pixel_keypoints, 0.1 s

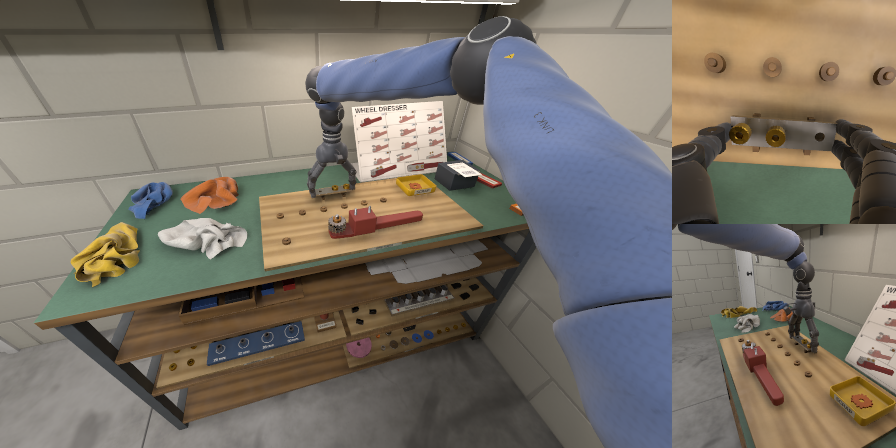R -13 -134 943, 0 79 61, -96 17 -22, 130, tips 0 -78 177, 15 75 179, -15 75 179. Camera 511, 0 -80 -60

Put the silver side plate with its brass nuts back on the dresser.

R497394462515438464479445466t500522502i500483502m500484502
